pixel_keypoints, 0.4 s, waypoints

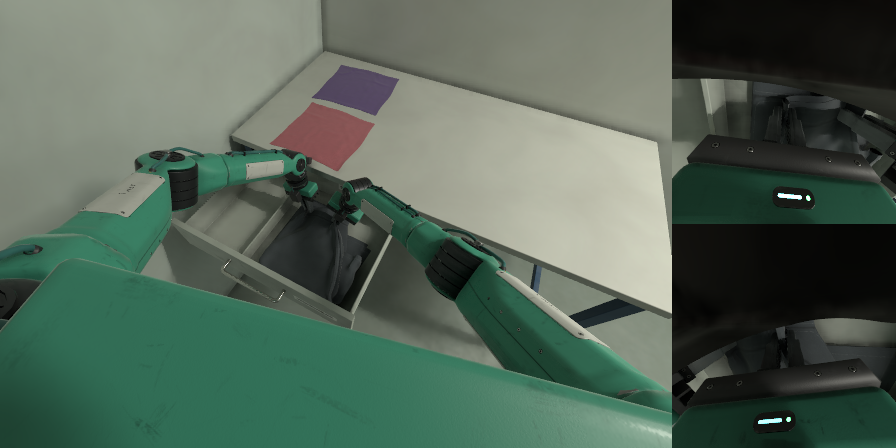R 3 -14 968, -29 37 88, 83 56 3, 10. L -98 -57 993, 19 62 76, 85 28 -44, 8. Base. Head 14 57. Camera 1480, 0 -54 -84

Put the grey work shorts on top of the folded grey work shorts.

R511471503497491503501495503 L462440502474476503471475499 B500500500
